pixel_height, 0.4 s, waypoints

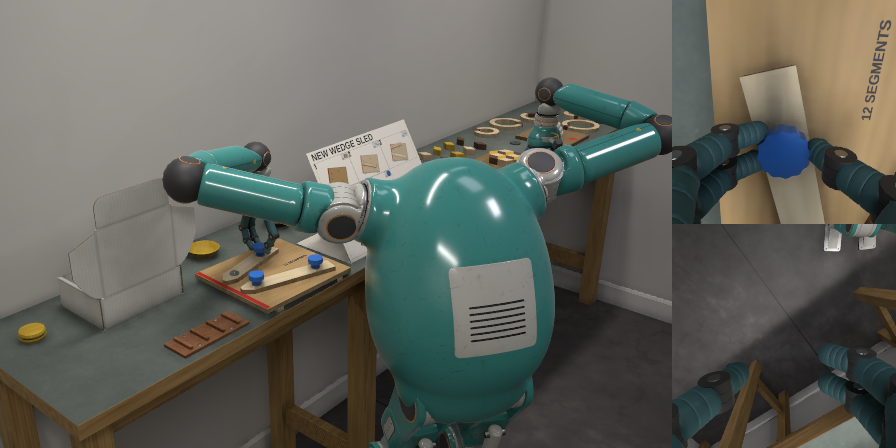R 544 697 1911, 0 100 0, -96 0 -28, 49, tips 0 -34 146, 12 32 147, -12 32 147. L -192 806 1723, 1 100 0, 74 -1 -67, 27, tips 0 24 144, 12 -19 146, -12 -21 145. Base. Camera 865, 0 40 92, 100 0 0

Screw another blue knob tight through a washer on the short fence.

R538177168500500500501t500500500i500500500m500500500 L259247051500536500485t500477491i500517494m500518494 B500500500
